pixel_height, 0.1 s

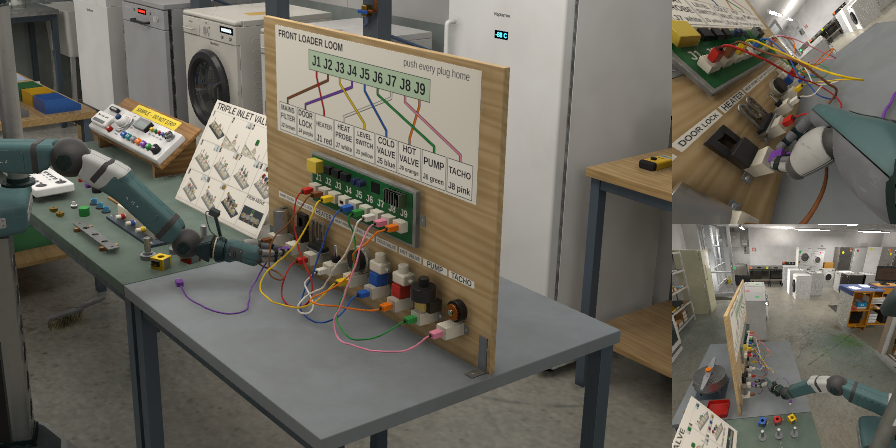R -146 916 2423, 84 13 52, 52 9 -85, 4, tips 13 34 124, 16 60 126, 7 45 63. Base. Camera 995, 0 33 94, 100 1 0

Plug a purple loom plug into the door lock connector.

R280249078500500500496t502501499i500499498m500499506
